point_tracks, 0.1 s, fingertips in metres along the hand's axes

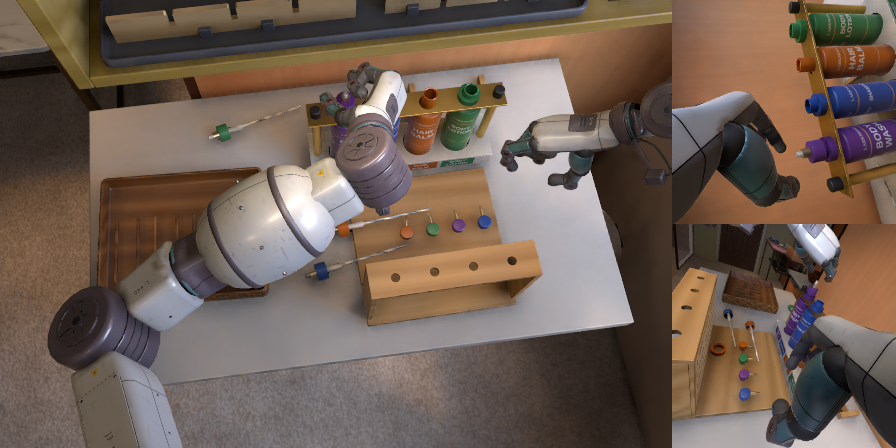R 338 -86 1118, -17 45 87, -93 -36 0, 32, tips 24 23 135, 23 96 144, 9 55 93. L 12 -222 1060, -58 -38 72, -71 67 -23, 24, tips 22 -27 153, 22 -88 155, 9 -55 84. Base. Camera 1195, 0 -34 -94
0: (565.2, 133.0, 1.013)
1: (545.7, 178.6, 1.118)
2: (517.4, 167.8, 1.118)
3 thumb: (0.024, 0.023, 0.135)
4 index: (0.023, 0.096, 0.144)
5 middle: (0.009, 0.055, 0.093)
10: (389.6, 105.4, 0.974)
11: (332.6, 95.3, 1.056)
12: (351.6, 78.7, 1.065)
13 thumb: (0.022, -0.027, 0.153)
14 index: (0.022, -0.088, 0.155)
15 middle: (0.009, -0.055, 0.084)
base: (0.000, 0.000, 0.000)

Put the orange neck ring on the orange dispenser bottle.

0: (528.5, 148.2, 1.040)
1: (516.9, 196.1, 1.138)
2: (489.4, 189.6, 1.138)
3 thumb: (0.024, 0.024, 0.134)
4 index: (0.024, 0.094, 0.137)
10: (369.5, 92.4, 0.942)
11: (319.6, 91.2, 1.036)
12: (339.6, 73.0, 1.044)
14 index: (0.022, -0.089, 0.155)
15 middle: (0.009, -0.055, 0.091)
